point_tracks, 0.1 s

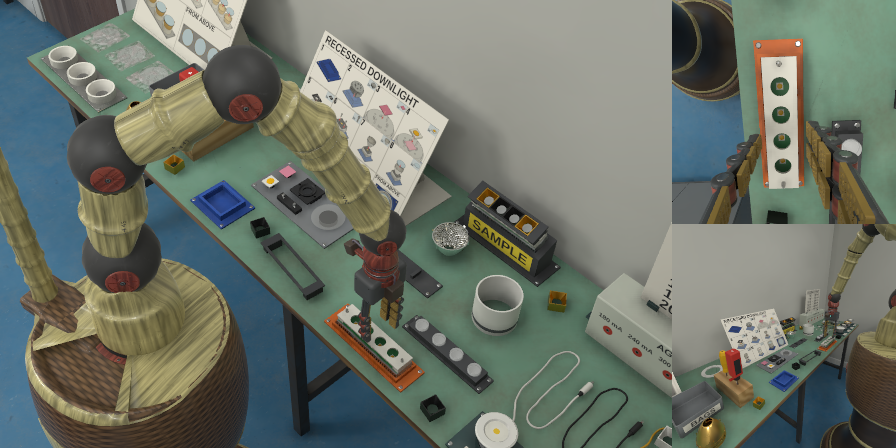R 83 198 1711, 1 67 75, 74 -50 44, 51. Base. Camera 2287, -1 -67 -74
0: (378.9, 286.0, 1.622)
1: (363.9, 333.2, 1.695)
2: (389.9, 313.3, 1.727)
base: (0.000, 0.000, 0.000)

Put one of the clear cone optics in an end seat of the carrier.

0: (395.2, 286.8, 1.608)
1: (379.9, 334.9, 1.681)
2: (404.7, 313.9, 1.714)
